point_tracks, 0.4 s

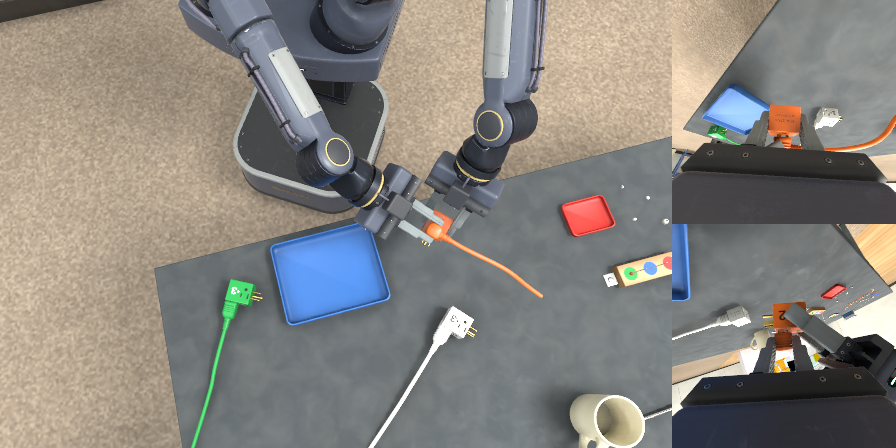R 158 7 823, 79 46 41, 52 -85 -5, 23. L 181 -4 857, -27 64 72, 84 52 -15, 40. Camera 936, -1 -29 -96
0: (375.3, 192.6, 0.773)
1: (422.2, 238.1, 0.824)
2: (435.9, 216.3, 0.821)
10: (470.2, 171.8, 0.771)
11: (452.9, 229.8, 0.853)
12: (423.3, 212.2, 0.861)

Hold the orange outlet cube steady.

0: (376.8, 193.6, 0.785)
1: (425.2, 232.2, 0.838)
2: (431.4, 222.3, 0.838)
10: (470.9, 170.3, 0.764)
11: (450.6, 228.4, 0.844)
12: (425.5, 213.5, 0.851)
